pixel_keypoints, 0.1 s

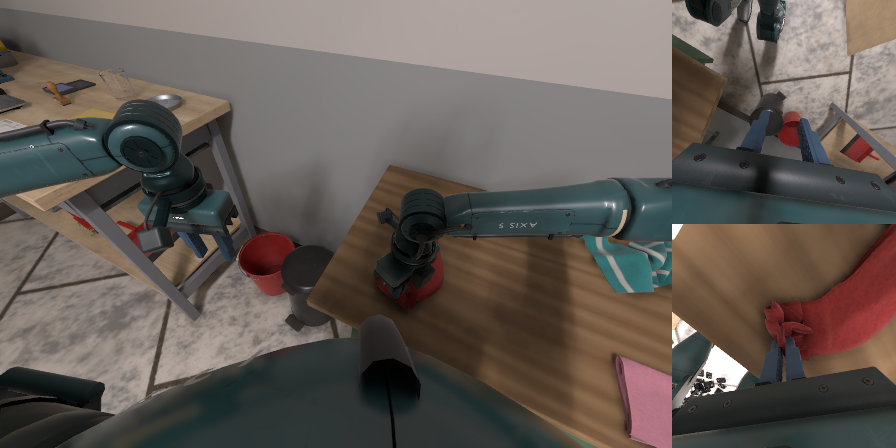R 125 132 509, 1 69 72, 80 -44 40, 6. L -206 46 429, 0 68 73, -99 -9 8, 40. Base. Camera 1294, 0 -68 -73

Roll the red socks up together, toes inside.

R594512528567582493572577495 L348460500 B500500500
